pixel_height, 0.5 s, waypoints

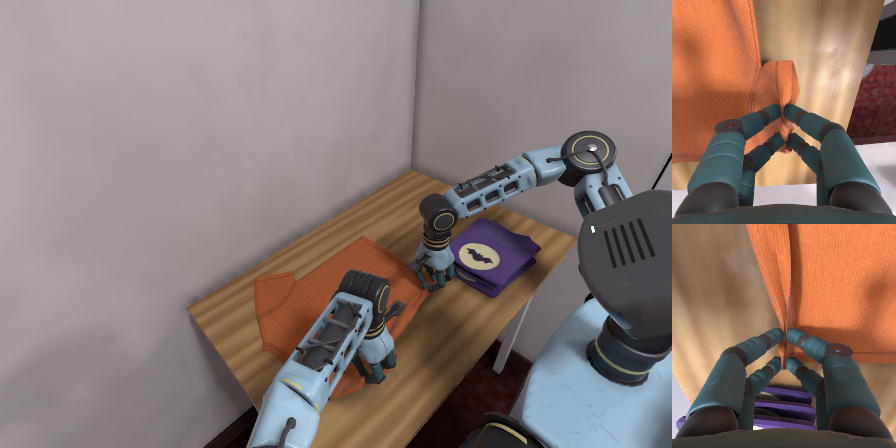R 189 709 609, 3 100 -4, -66 5 75, 0, tips 19 -7 132, 19 9 131, -19 9 131, -19 -7 132. L 15 672 366, 3 100 -4, 66 -5 -75, 0, tips 19 6 132, 19 -9 131, -19 -6 132, -19 10 132. Base. Camera 737, -5 63 78, 100 9 0

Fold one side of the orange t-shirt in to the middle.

R428276039494499494499t500534476i500455462m500457462r500545459 L355346096499500499500t500468476i500544462m500543459r500456463 B500500500
